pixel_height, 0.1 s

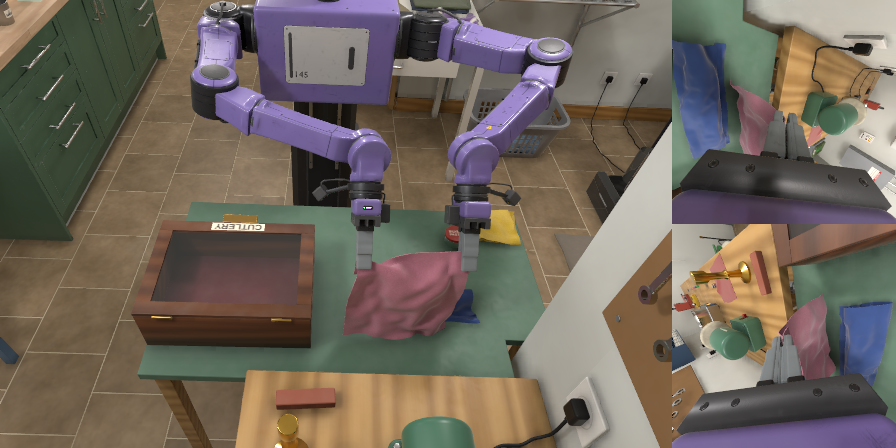R 82 715 563, 0 74 -68, -1 68 74, 3. L 283 714 563, 0 74 -68, 0 -68 -74, 6. Base. Camera 931, 3 73 68, 100 -4 0

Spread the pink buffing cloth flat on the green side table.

R361245206506500500501 L461247206506500500501 B500500500
